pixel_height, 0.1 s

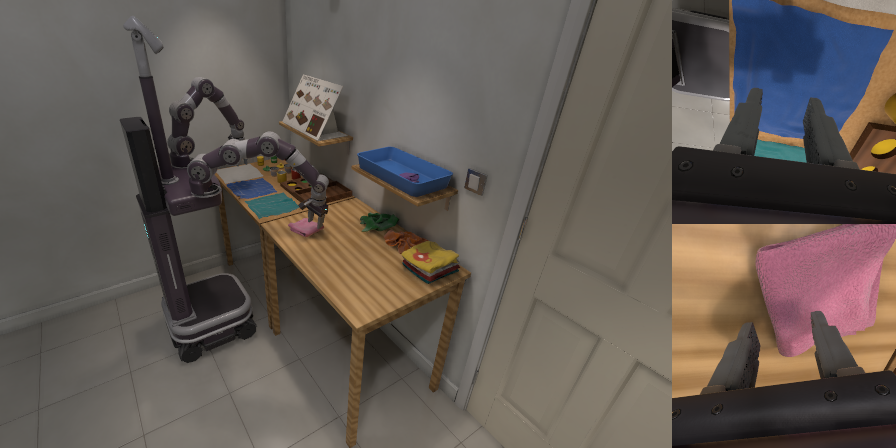R -80 889 1540, -11 98 18, -74 -20 64, 51. L -535 797 2058, 1 100 -3, 84 1 54, 41. Base. Camera 951, 1 50 86, 100 -2 0

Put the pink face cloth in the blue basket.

R314223050 L240162154500500500500 B500500500
